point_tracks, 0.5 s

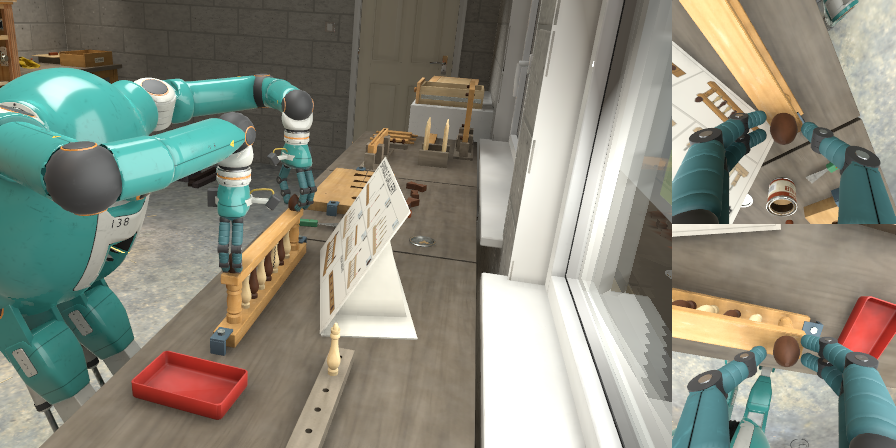R -189 64 1061, -6 94 34, 2 35 -94, 38, tips 0 -28 146, 12 26 147, -12 26 147. L -102 -56 1408, -6 94 34, -68 -29 68, 38, tips 0 28 146, 12 -27 147, -12 -27 147. Base. Camera 594, 6 -94 -35
0: (233.0, 195.9, 1.019)
1: (235.3, 251.5, 1.088)
2: (230.8, 263.9, 1.034)
3: (0.000, -0.028, 0.146)
4: (0.012, 0.026, 0.147)
5: (-0.012, 0.026, 0.147)
10: (295.1, 152.4, 1.366)
11: (286.2, 197.1, 1.427)
12: (301.0, 203.3, 1.388)
13: (0.000, 0.028, 0.146)
14: (0.012, -0.027, 0.147)
15: (-0.012, -0.027, 0.147)
base: (0.000, 0.000, 0.000)

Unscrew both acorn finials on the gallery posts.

0: (232.9, 195.8, 1.019)
1: (234.4, 253.7, 1.077)
2: (231.6, 261.5, 1.044)
3: (0.000, -0.013, 0.142)
4: (0.012, 0.014, 0.144)
5: (-0.012, 0.014, 0.144)
10: (295.0, 152.3, 1.366)
11: (289.2, 198.3, 1.419)
12: (297.8, 201.8, 1.396)
13: (0.000, 0.018, 0.146)
14: (0.012, -0.018, 0.147)
15: (-0.012, -0.018, 0.147)
